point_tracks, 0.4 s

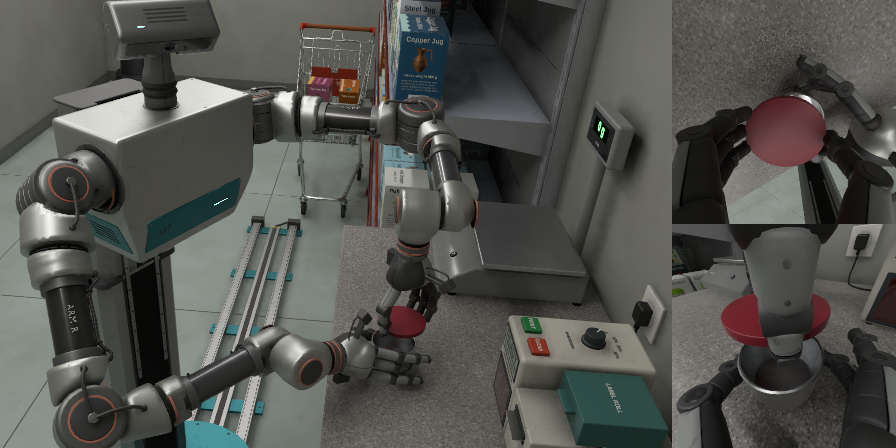R 111 243 1255, 75 2 66, 60 40 -70, 75, tips 0 -50 145, 23 78 145, 0 43 146, -23 78 145. L 131 181 1238, -5 87 49, -74 29 -61, 86, tips 0 54 145, 23 -43 147, 0 -49 146, -23 -45 147. Base. Camera 855, 5 -87 -49
0: (346.4, 354.0, 1.176)
1: (375.9, 334.5, 1.289)
2: (408.1, 360.3, 1.222)
3: (0.000, -0.050, 0.145)
4: (0.023, 0.078, 0.145)
5: (0.000, 0.043, 0.146)
6: (-0.023, 0.078, 0.145)
10: (409.4, 264.6, 1.180)
11: (383.7, 327.5, 1.206)
12: (420.7, 306.6, 1.270)
13: (0.000, 0.054, 0.145)
14: (0.023, -0.043, 0.147)
15: (0.000, -0.049, 0.146)
16: (-0.023, -0.045, 0.147)
base: (0.000, 0.000, 0.000)

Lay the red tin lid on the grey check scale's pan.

0: (346.4, 353.6, 1.177)
1: (378.4, 336.1, 1.284)
2: (405.5, 357.8, 1.228)
3: (0.000, -0.004, 0.133)
5: (0.000, -0.022, 0.114)
10: (432.9, 243.1, 1.224)
11: (410.2, 302.9, 1.254)
12: (439.9, 286.5, 1.309)
13: (0.000, 0.006, 0.135)
14: (0.023, -0.017, 0.143)
15: (0.000, -0.018, 0.142)
16: (-0.023, -0.016, 0.142)
